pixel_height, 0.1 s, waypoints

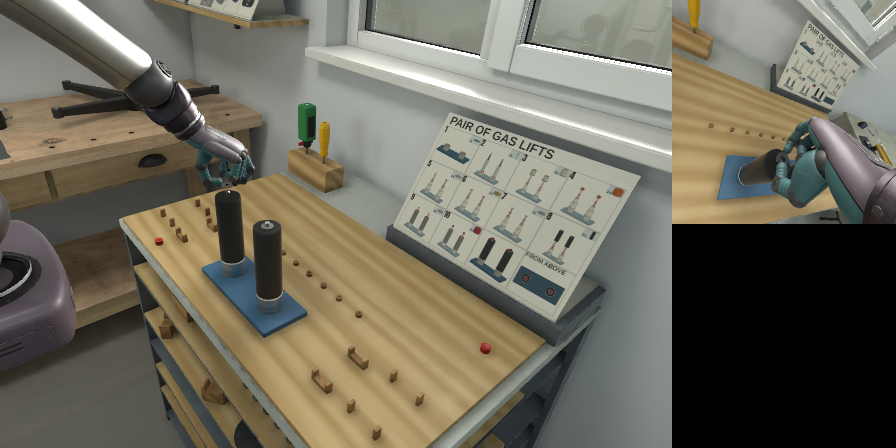R -189 407 785, -1 100 1, 97 1 26, 7, tips 18 31 106, 18 62 108, 6 45 63, -10 43 56, -22 41 51. Base. Camera 629, 2 52 85, 100 -5 0

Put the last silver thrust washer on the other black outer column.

R226189220500500500493t500503499i501496498m500500500r500500500l501500501
